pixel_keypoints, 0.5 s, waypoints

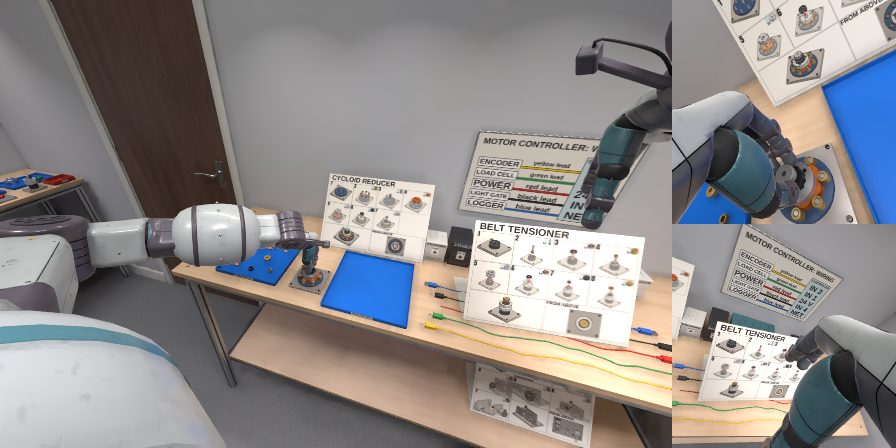R 401 -38 407, 0 85 53, 66 -39 64, 119, tips 21 -13 152, 30 130 154, 6 130 155. L -91 139 901, -2 83 55, -11 55 -83, 17, tips 22 -39 153, 34 -76 155, 9 -76 154. Camera 665, 0 -85 -53

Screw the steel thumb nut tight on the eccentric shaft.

R804340502755488502757442502 L469517502469562510475557490t500492498i499507498m500504498
